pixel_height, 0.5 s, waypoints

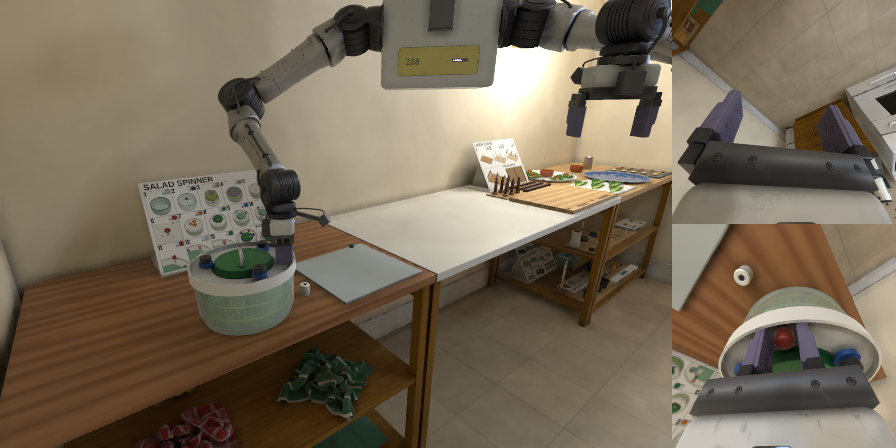R -130 354 804, 0 100 0, 11 0 -99, 31. L 476 53 652, 0 100 0, 98 0 -18, 94. Base. Camera 498, 0 32 95, 100 1 0

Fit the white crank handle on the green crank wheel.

R290240176499497510506 L606129445 B500500500
